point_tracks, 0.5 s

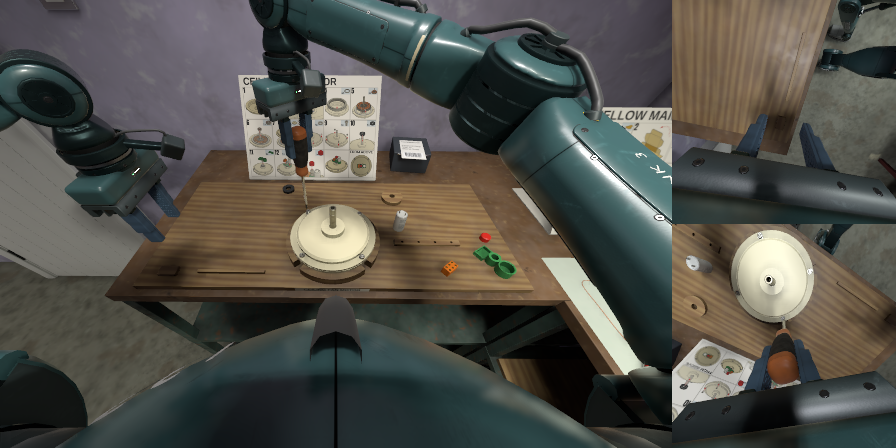R -73 -149 440, 0 67 74, -75 49 -45, 29. L -301 -2 390, 1 66 75, 0 75 -66, 46. Base. Head 0 48. Camera 462, 0 -67 -74
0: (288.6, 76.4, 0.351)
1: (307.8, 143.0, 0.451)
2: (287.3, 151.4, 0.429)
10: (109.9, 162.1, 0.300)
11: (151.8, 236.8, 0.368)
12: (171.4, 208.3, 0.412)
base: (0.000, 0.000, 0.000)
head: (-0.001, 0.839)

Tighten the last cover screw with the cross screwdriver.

0: (291.8, 85.2, 0.361)
1: (304.5, 150.8, 0.455)
2: (295.6, 154.4, 0.445)
10: (110.0, 162.3, 0.300)
11: (151.9, 236.9, 0.368)
12: (171.4, 208.4, 0.412)
head: (-0.002, 0.837)
